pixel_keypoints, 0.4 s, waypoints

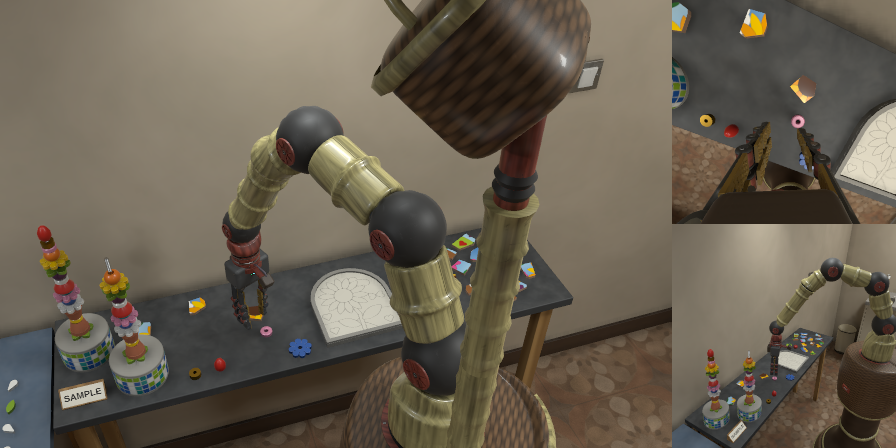R -200 214 1629, 1 77 64, 74 -43 51, 42. Base. Camera 2047, -1 -77 -64

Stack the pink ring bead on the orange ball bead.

R425589528418649528439630527 B500500500
